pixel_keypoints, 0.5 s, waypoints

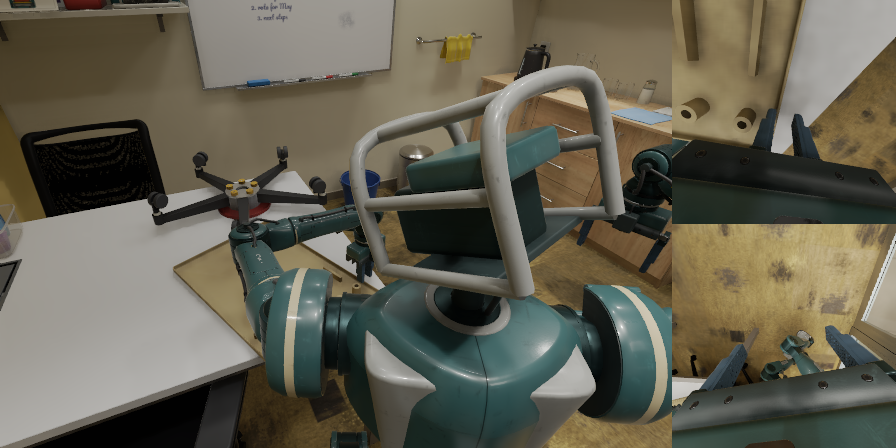R 592 60 799, 1 82 57, 65 42 -63, 110. L 81 144 1048, 0 83 56, 70 -40 60, 23. Base. Camera 733, -1 -83 -56

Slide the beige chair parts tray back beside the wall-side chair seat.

R798469500 L527530501527578495523583508 B500500500
